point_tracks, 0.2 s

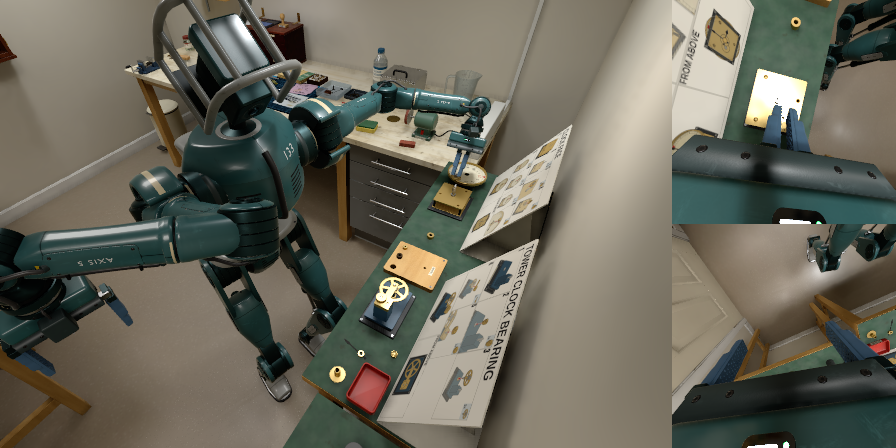R -402 191 563, 3 71 70, 72 -50 47, 110. L 401 -172 1149, -22 92 32, -86 -34 38, 9. Base. Camera 1671, -3 -71 -71
0: (40.5, 299.5, 0.479)
1: (42.3, 368.6, 0.533)
2: (127.4, 315.2, 0.594)
10: (468.5, 134.8, 1.111)
11: (451.7, 169.9, 1.154)
12: (460.4, 172.4, 1.143)
base: (0.000, 0.000, 0.000)

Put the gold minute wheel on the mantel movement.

10: (467.0, 140.9, 1.127)
11: (451.7, 175.6, 1.170)
12: (457.7, 177.4, 1.162)
